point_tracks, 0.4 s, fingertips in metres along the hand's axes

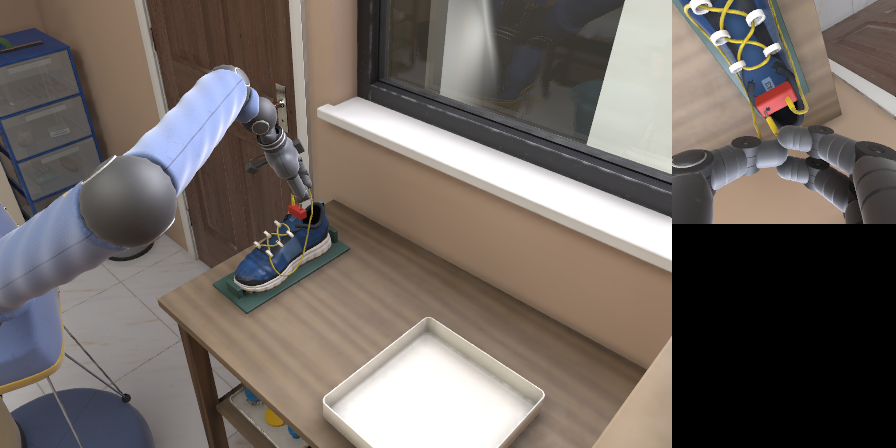R -78 -83 1387, 30 52 80, -28 -75 60, 0, tips 0 -8 159, 15 4 161, -15 4 161. Base. Camera 961, -2 -81 -59
0: (283.5, 157.9, 1.291)
1: (303.3, 191.5, 1.381)
2: (301.3, 185.5, 1.393)
3 thumb: (0.000, -0.008, 0.159)
4 index: (0.015, 0.004, 0.161)
5 middle: (-0.015, 0.004, 0.161)
base: (0.000, 0.000, 0.000)

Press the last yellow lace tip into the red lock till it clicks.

0: (283.7, 158.2, 1.293)
1: (303.5, 191.7, 1.383)
2: (301.4, 185.7, 1.395)
3 thumb: (0.000, -0.001, 0.155)
4 index: (0.015, -0.003, 0.157)
5 middle: (-0.015, -0.003, 0.157)
